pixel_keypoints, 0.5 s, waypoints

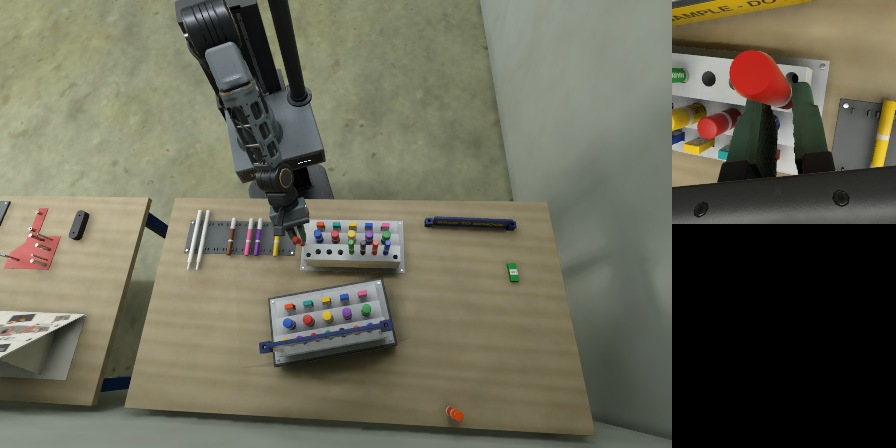R -104 35 954, 26 80 54, -96 27 7, 14. Base. Camera 1934, -6 -37 -92

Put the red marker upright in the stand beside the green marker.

R491459519502517501495519498 B500500500
